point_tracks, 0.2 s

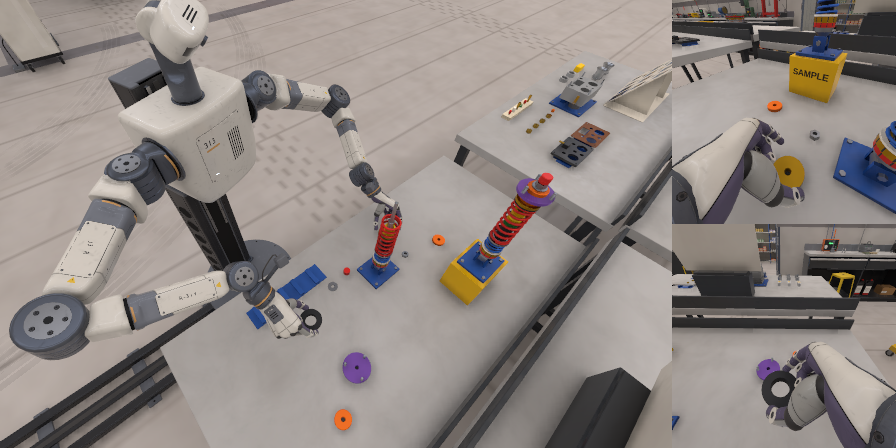R -68 250 803, 51 32 80, 40 74 -55, 36, tips 15 11 124, 15 81 126, 6 44 65, -10 42 57, -22 41 52. L 196 11 1170, -1 95 31, -100 0 -3, 48, tips 15 -4 124, 15 -90 126, 6 -44 74, -10 -40 66, -21 -39 59. Base. Camera 987, 3 -60 -80
0: (278.8, 315.5, 0.707)
1: (305.0, 309.5, 0.819)
2: (312.8, 329.1, 0.788)
3: (0.015, 0.011, 0.124)
4: (0.015, 0.081, 0.126)
5: (0.006, 0.044, 0.065)
6: (-0.010, 0.042, 0.057)
7: (-0.022, 0.041, 0.052)
10: (388.8, 194.9, 1.133)
11: (377.8, 225.9, 1.169)
12: (395.7, 226.0, 1.171)
13: (0.015, -0.004, 0.124)
14: (0.015, -0.090, 0.126)
15: (0.006, -0.044, 0.074)
16: (-0.010, -0.040, 0.066)
17: (-0.021, -0.039, 0.059)
base: (0.000, 0.000, 0.000)

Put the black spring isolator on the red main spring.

0: (295.2, 291.2, 0.693)
1: (319.8, 289.9, 0.802)
2: (326.8, 303.6, 0.780)
3: (0.015, 0.018, 0.124)
4: (0.015, 0.073, 0.125)
5: (0.006, 0.045, 0.065)
6: (-0.010, 0.041, 0.058)
10: (388.8, 194.9, 1.133)
11: (377.7, 225.9, 1.169)
12: (395.8, 226.0, 1.171)
13: (0.015, -0.003, 0.124)
14: (0.015, -0.091, 0.126)
15: (0.007, -0.044, 0.073)
16: (-0.010, -0.041, 0.066)
17: (-0.021, -0.040, 0.059)
